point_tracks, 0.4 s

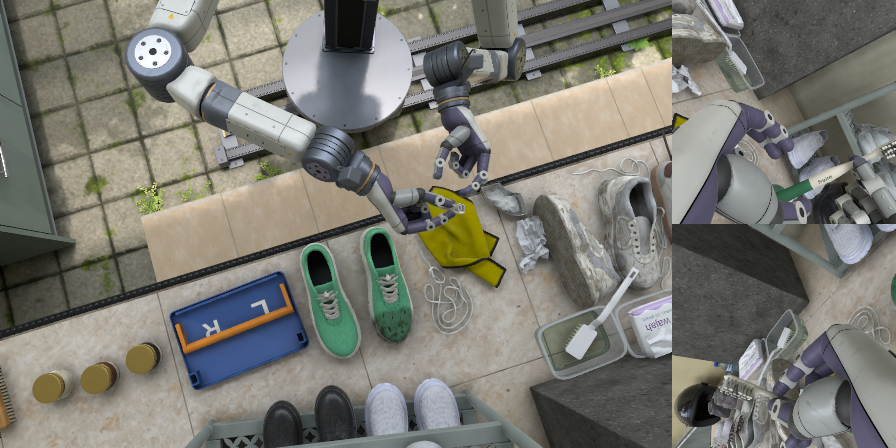R 188 -26 790, 100 -8 4, 6 95 30, 0, tips 15 39 124, 16 56 125, 6 44 65, -10 43 57, -22 42 52. L 214 -79 853, -45 88 -14, -87 -47 -16, 46, tips 15 -16 125, 23 -77 125, 6 -77 125, -10 -40 66, -22 -39 60. Base. Camera 1066, 0 -13 -99
0: (375.7, 213.2, 0.786)
1: (446.1, 202.0, 0.787)
2: (446.0, 213.3, 0.793)
3: (0.015, 0.039, 0.124)
4: (0.016, 0.056, 0.125)
5: (0.006, 0.044, 0.065)
6: (-0.010, 0.043, 0.057)
7: (-0.022, 0.042, 0.052)
10: (479.3, 124.1, 0.869)
11: (437.3, 171.1, 0.847)
12: (467.0, 188.6, 0.858)
13: (0.015, -0.016, 0.125)
14: (0.023, -0.077, 0.125)
15: (0.006, -0.077, 0.125)
16: (-0.010, -0.040, 0.066)
17: (-0.022, -0.039, 0.060)
base: (0.000, 0.000, 0.000)

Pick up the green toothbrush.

0: (375.8, 213.1, 0.786)
1: (446.2, 201.7, 0.787)
2: (446.1, 213.3, 0.793)
3: (0.016, 0.042, 0.123)
4: (0.016, 0.053, 0.124)
5: (0.006, 0.044, 0.066)
6: (-0.010, 0.042, 0.058)
7: (-0.022, 0.041, 0.053)
10: (500.3, 139.7, 0.864)
11: (447.5, 172.2, 0.840)
12: (467.1, 195.9, 0.853)
13: (0.015, -0.021, 0.125)
14: (0.023, -0.074, 0.125)
15: (0.006, -0.074, 0.125)
16: (-0.010, -0.040, 0.067)
17: (-0.021, -0.039, 0.060)
